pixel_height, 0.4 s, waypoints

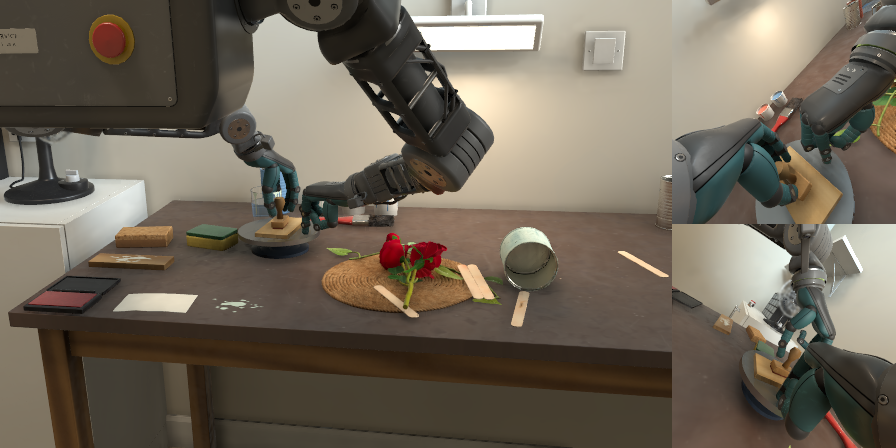R -66 449 1432, -37 89 27, -72 -45 52, 0, tips 21 44 80, 17 50 125, 6 43 75, -10 40 66. L -123 411 1464, 1 100 0, -58 0 -81, 32, tips 15 -23 125, 24 -70 125, 6 -71 126, -10 -40 66. Base. Camera 502, -1 29 96, 100 2 0

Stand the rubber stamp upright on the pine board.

R307229052500500500500t500500500i499502500m500500500r500500500 L278183142500500500532t500516500i500484500m500484500r500500500 B500500500
